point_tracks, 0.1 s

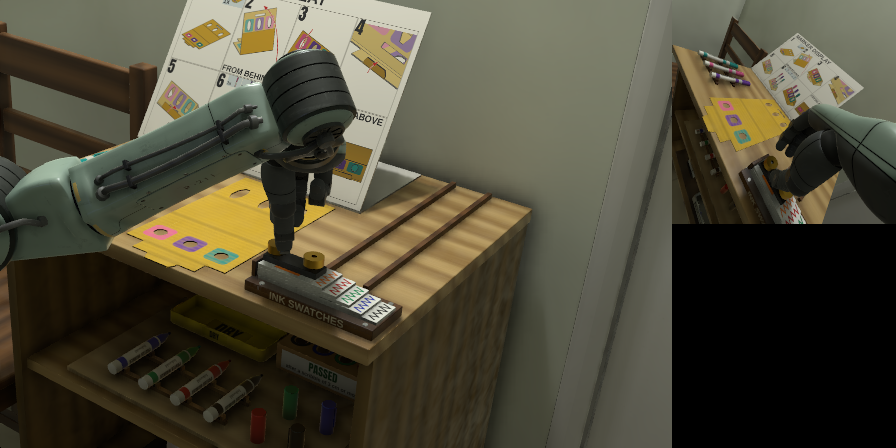R -58 1 1047, -8 81 58, 3 -58 82, 32, tips 19 30 149, 31 82 150, 8 82 150, -14 48 80. Camera 537, 9 -90 -43
0: (289.7, 133.2, 0.978)
1: (283.0, 237.3, 1.026)
2: (286.1, 211.0, 1.069)
3: (0.019, 0.030, 0.149)
4: (0.031, 0.082, 0.150)
5: (0.008, 0.082, 0.150)
6: (-0.014, 0.048, 0.080)

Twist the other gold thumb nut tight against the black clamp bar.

0: (282.7, 141.4, 0.986)
1: (276.4, 244.2, 1.034)
2: (279.8, 217.4, 1.077)
3: (0.019, 0.031, 0.149)
6: (-0.014, 0.048, 0.079)
